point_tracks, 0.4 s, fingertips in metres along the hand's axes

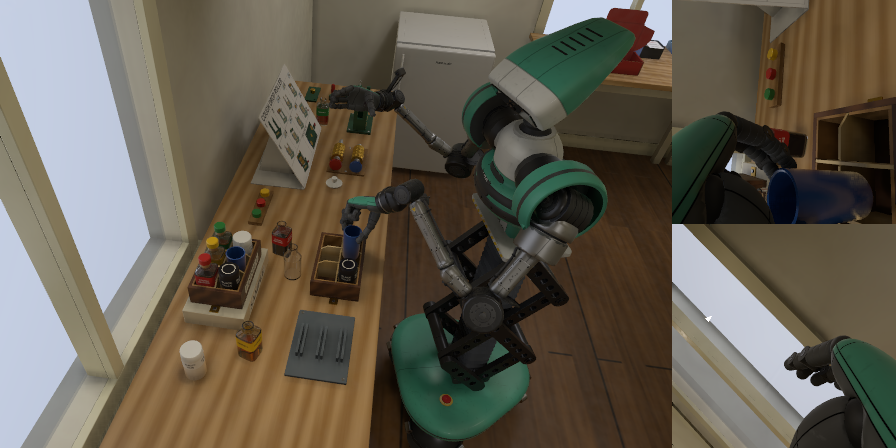R 52 -341 1425, -20 55 -81, -91 -42 -6, 96, tips 15 -12 123, 21 106 124, 4 106 125, -13 107 122, -28 104 102. L 46 21 1349, -43 81 39, 54 58 -61, 43, tips 14 -15 124, 23 -73 126, 6 -73 126, -10 -43 56, -22 -41 51. Base. Camera 1061, 5 -75 -66
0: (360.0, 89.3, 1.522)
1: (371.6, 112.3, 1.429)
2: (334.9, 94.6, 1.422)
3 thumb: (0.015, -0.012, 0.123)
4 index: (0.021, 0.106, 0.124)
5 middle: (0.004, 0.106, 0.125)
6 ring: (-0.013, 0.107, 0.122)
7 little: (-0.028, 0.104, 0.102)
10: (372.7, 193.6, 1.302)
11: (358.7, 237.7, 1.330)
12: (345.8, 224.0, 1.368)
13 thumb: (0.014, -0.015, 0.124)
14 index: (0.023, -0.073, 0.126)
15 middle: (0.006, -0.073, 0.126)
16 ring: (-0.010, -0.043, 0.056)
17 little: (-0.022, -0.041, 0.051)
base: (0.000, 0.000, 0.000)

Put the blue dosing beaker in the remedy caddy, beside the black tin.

0: (360.1, 89.3, 1.522)
1: (371.6, 112.2, 1.429)
2: (334.9, 94.6, 1.422)
10: (370.9, 206.7, 1.331)
11: (355.7, 247.9, 1.363)
12: (346.0, 237.3, 1.392)
13 thumb: (0.015, -0.031, 0.122)
14 index: (0.023, -0.066, 0.125)
15 middle: (0.006, -0.065, 0.123)
17 little: (-0.021, -0.041, 0.052)
